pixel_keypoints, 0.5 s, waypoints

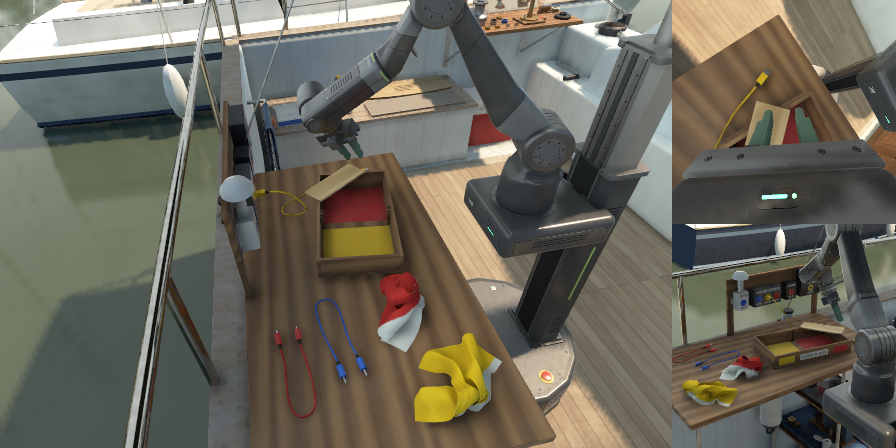R 51 -203 1197, 49 48 73, 84 -3 -54, 32. Base. Camera 765, -5 -75 -66

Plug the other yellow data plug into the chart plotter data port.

R499352551512387549522395544
